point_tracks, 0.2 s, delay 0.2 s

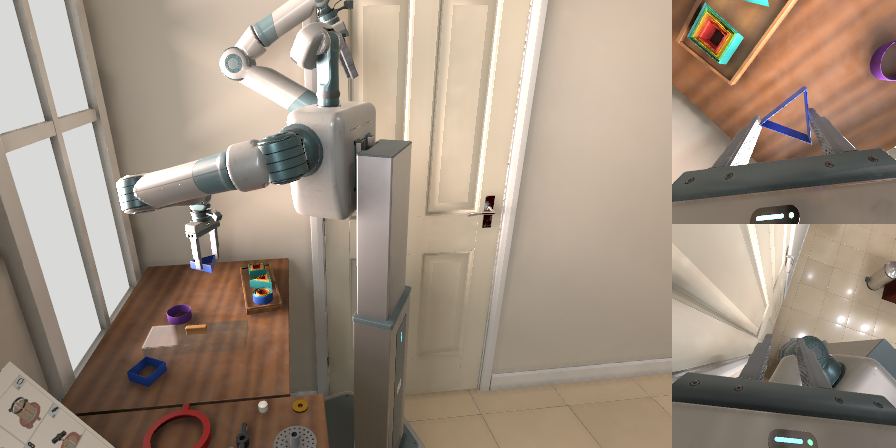R 53 -510 1445, 41 79 45, 29 36 -89, 41. L -478 136 1586, 1 92 39, -41 35 -84, 82. Base. Camera 807, -2 -93 -38
0: (336.0, 37.9, 1.391)
1: (347.7, 72.4, 1.473)
2: (353.5, 73.2, 1.418)
10: (202.7, 229.9, 1.540)
11: (197.5, 265.4, 1.544)
12: (215.6, 253.7, 1.629)
base: (0.000, 0.000, 0.000)

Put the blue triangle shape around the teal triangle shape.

0: (336.0, 37.9, 1.391)
1: (347.7, 72.4, 1.473)
2: (353.4, 73.2, 1.418)
10: (229.5, 231.6, 1.518)
11: (225.5, 267.8, 1.520)
12: (240.3, 255.6, 1.607)
